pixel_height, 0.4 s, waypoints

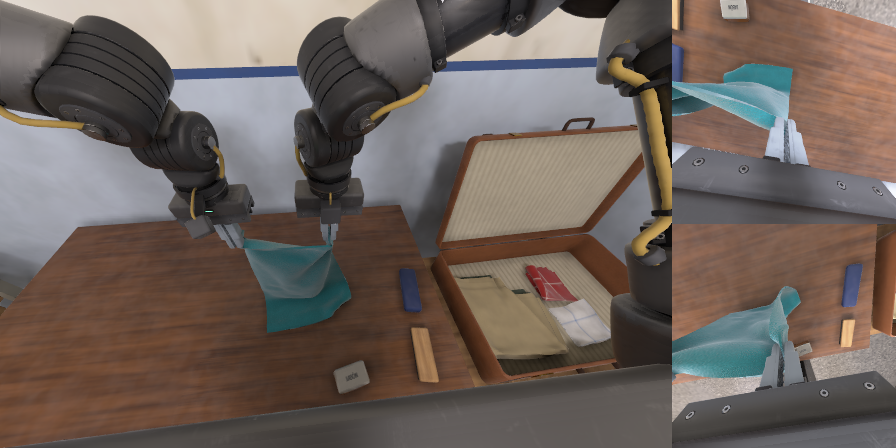R -14 354 286, -2 100 0, 100 2 9, 4. L -198 353 266, 2 100 0, -100 2 -9, 4. Base. Head -6 49. Camera 841, 0 75 66, 100 0 0

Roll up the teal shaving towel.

R327230453501500500497 L243237454500500500496 B500500500 E502500
